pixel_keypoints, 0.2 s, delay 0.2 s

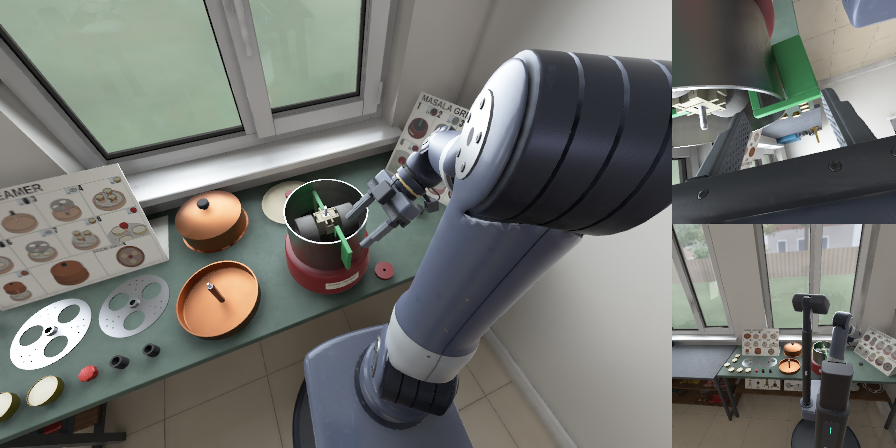R 50 10 570, -67 64 38, 36 72 -59, 68. Base. Camera 719, 0 -61 -79

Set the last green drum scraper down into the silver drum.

R564426379525483419527507433 B500500500
